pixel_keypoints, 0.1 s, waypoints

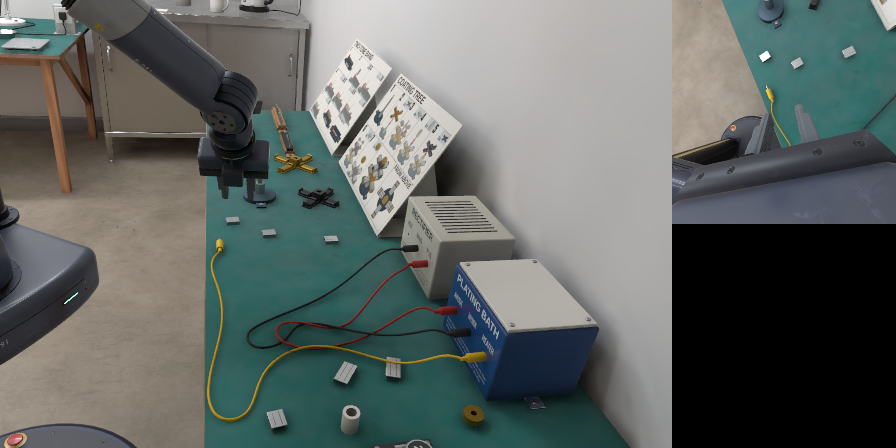R -175 -58 963, -10 51 85, 99 5 9, 34. Base. Camera 604, 9 -87 -48

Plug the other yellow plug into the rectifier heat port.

R387396543373455534402455540 B501500500
